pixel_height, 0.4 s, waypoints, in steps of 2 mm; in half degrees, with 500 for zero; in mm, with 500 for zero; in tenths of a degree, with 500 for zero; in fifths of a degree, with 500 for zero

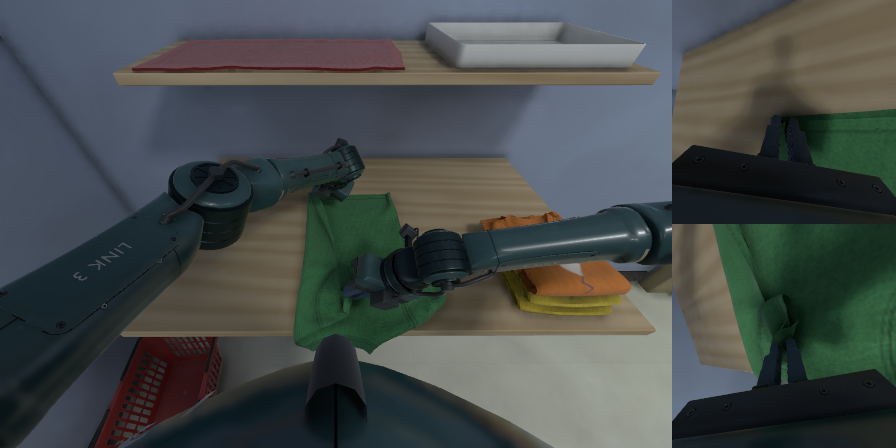R 33 447 262, -50 83 25, 86 51 1, 9. L -49 452 579, -34 77 54, 84 51 -18, 11. Base. Head 0 45. Camera 1260, 0 71 71, 100 0 0

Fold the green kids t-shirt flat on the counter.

R353291407500500485519 L318190405500501485517 B500500500
